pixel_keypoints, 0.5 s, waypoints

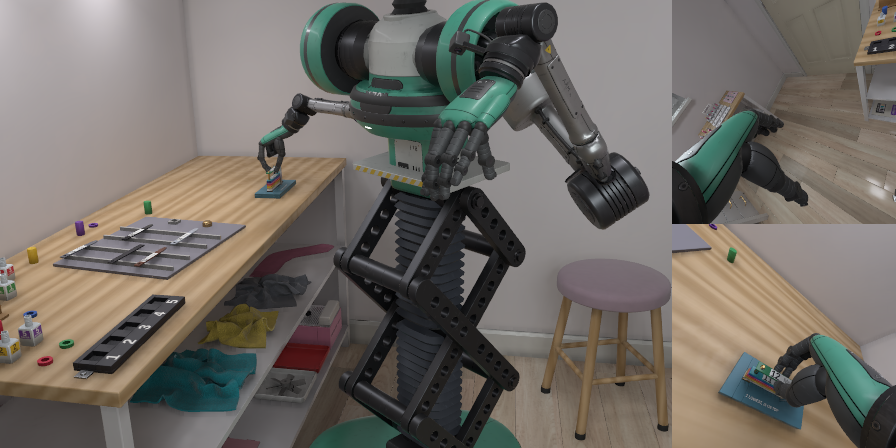R -194 -170 2150, 0 95 32, -97 -8 25, 9, tips 14 35 124, 24 58 125, 6 59 125, -10 43 56, -22 42 51. L 167 -59 945, 4 95 31, 79 -22 58, 96, tips 15 12 123, 21 -106 124, 4 -106 125, -13 -107 122, -28 -104 102. Base. Camera 576, -4 -95 -31

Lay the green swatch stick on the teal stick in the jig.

R435359501439418501433417500t502516495i499492497m499492496r500499500l501500500 L624298500651421500592445500 B500500500
